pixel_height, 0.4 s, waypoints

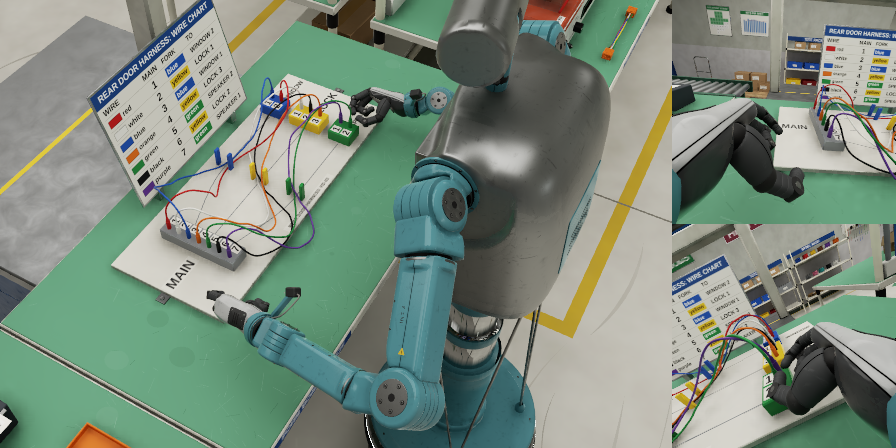R 31 1377 1492, -82 38 -43, -48 -3 88, 2, tips 19 34 106, 19 57 107, 7 43 67. L -202 1349 941, 1 67 75, 98 15 -15, 39, tips 15 -10 115, 15 -84 116, 6 -44 74. Base. Camera 1443, -1 77 64, 100 1 0

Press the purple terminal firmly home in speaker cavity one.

R380102086521488485514t498489500i498514500m500500506 L239296094500500500501t499500500i501500500m500500500 B499500500
